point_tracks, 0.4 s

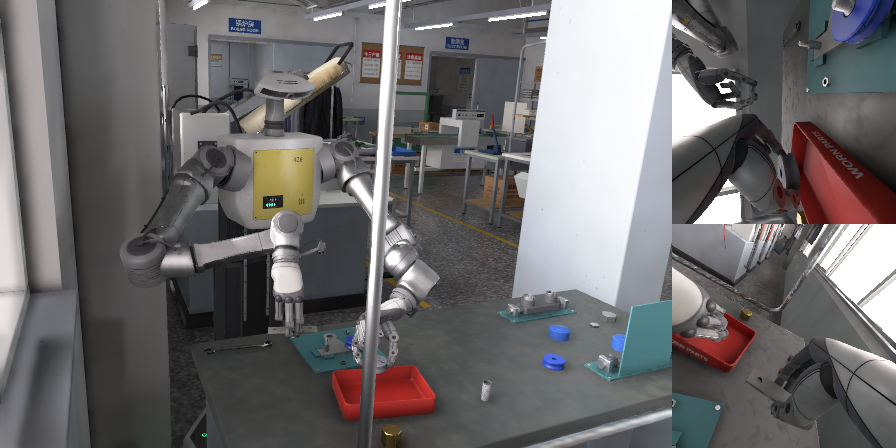R -99 237 1246, -5 97 25, 11 25 -96, 17, tips 16 32 134, 26 65 135, 7 65 136, -11 46 60. L 85 304 1213, -4 82 -57, 100 8 4, 32, tips 13 -17 134, 16 -81 135, 7 -49 68, -11 -46 60. Camera 678, 4 -97 -25
0: (293.0, 277.6, 1.216)
1: (291.3, 323.7, 1.264)
2: (291.8, 330.7, 1.229)
3: (0.016, 0.032, 0.134)
4: (0.026, 0.065, 0.135)
5: (0.007, 0.065, 0.136)
6: (-0.011, 0.046, 0.060)
10: (373.4, 310.7, 1.282)
11: (384.8, 360.8, 1.214)
12: (361.7, 359.2, 1.212)
13: (0.013, -0.017, 0.134)
14: (0.016, -0.081, 0.135)
15: (0.007, -0.049, 0.068)
16: (-0.011, -0.046, 0.060)

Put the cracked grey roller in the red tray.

0: (293.0, 277.3, 1.216)
1: (291.3, 324.9, 1.257)
2: (291.6, 329.1, 1.236)
3: (0.018, 0.052, 0.127)
4: (0.024, 0.055, 0.132)
5: (0.006, 0.054, 0.131)
10: (378.0, 322.2, 1.253)
11: (391.7, 373.4, 1.188)
12: (375.4, 373.3, 1.182)
13: (0.015, -0.034, 0.132)
14: (0.018, -0.064, 0.132)
